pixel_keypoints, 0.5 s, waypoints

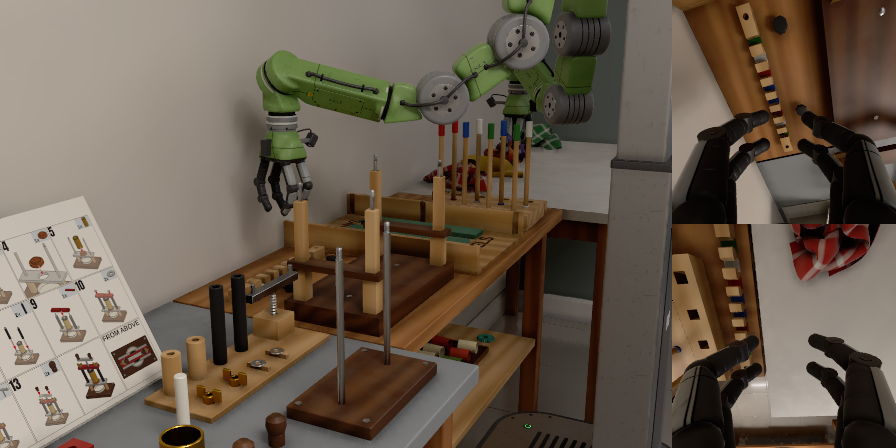R 504 -214 2241, 2 96 27, 50 -24 83, 55, tips 19 -35 147, 18 35 147, -18 35 147, -18 -35 147. L -104 -37 1584, 0 97 24, 70 17 -69, 35, tips 18 26 146, 18 -24 147, -18 -24 146, -18 25 146. Base. Camera 1301, -2 -96 -26

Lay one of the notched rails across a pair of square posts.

R680320500t500500500i500500500m500500500r500499500 L437455523449543529429538519t500498500i500499500m500499500r500500500 B500500500
